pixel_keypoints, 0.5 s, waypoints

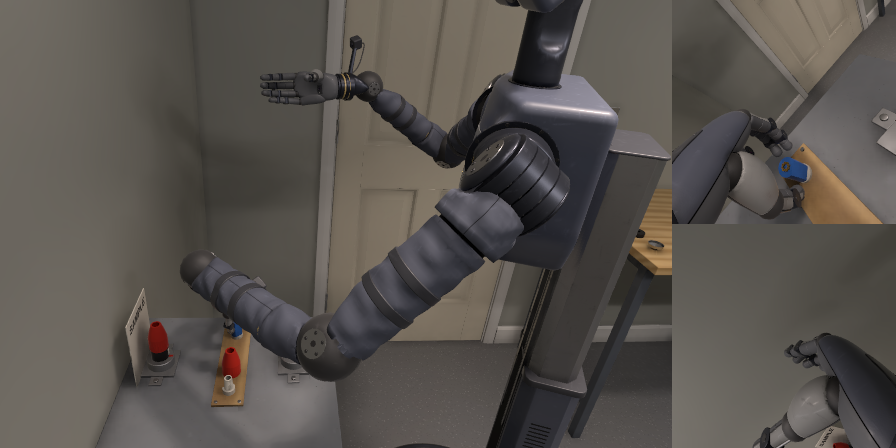R -111 -321 1054, -51 22 -83, -86 -11 50, 96, tips 15 -12 123, 21 106 124, 4 106 125, -13 107 122, -28 104 102. L -217 208 1037, -6 88 48, -22 45 -86, 43, tips 15 -18 124, 23 -75 126, 6 -76 125, -10 -40 66, -21 -39 59. Base. Camera 741, 6 -88 -47

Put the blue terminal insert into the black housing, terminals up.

R479286500 L398573500395651505405629495t500495500i501508500m500507500r500500500l500500500 B500500500
